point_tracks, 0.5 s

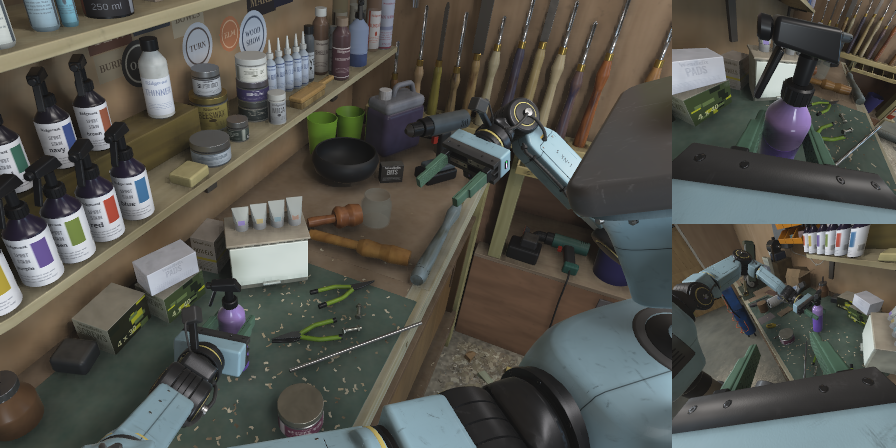R 181 -62 854, -72 62 -30, -65 -46 61, 70. L -183 173 890, 18 -32 93, 98 16 -14, 47. Camera 780, 3 -81 -58
0: (482.9, 147.5, 0.891)
1: (460.3, 198.5, 0.827)
2: (419.8, 177.0, 0.882)
10: (205.3, 357.3, 0.779)
11: (251.6, 322.5, 0.885)
12: (216.2, 315.4, 0.894)

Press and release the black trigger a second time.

0: (483.1, 147.5, 0.891)
1: (460.5, 198.5, 0.827)
2: (420.0, 177.0, 0.881)
10: (206.1, 360.5, 0.783)
11: (249.4, 324.9, 0.891)
12: (219.3, 318.9, 0.899)
